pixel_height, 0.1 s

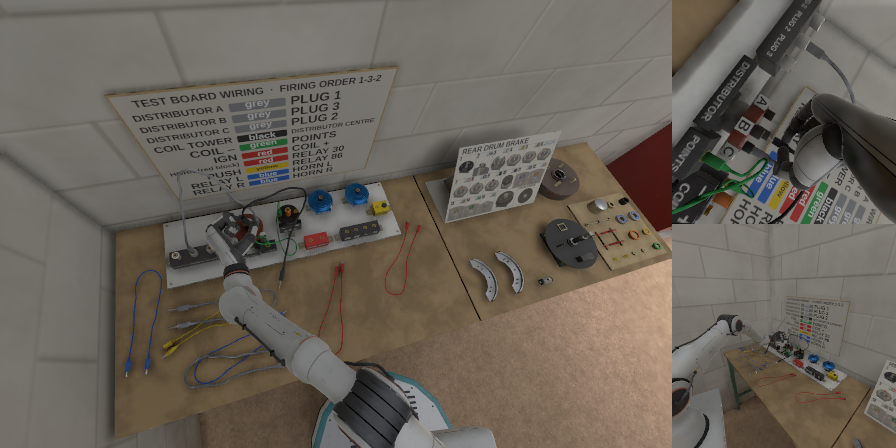R -188 854 430, 34 14 93, -94 8 33, 0, tips 24 52 155, 26 80 156, 9 64 89, -14 62 80, -31 60 72. Base. Camera 989, 10 89 44, 99 -11 0

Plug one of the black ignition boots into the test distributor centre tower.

R245217123500500499500t503520490i505479487m500500500r500500500l501500500 B500500500
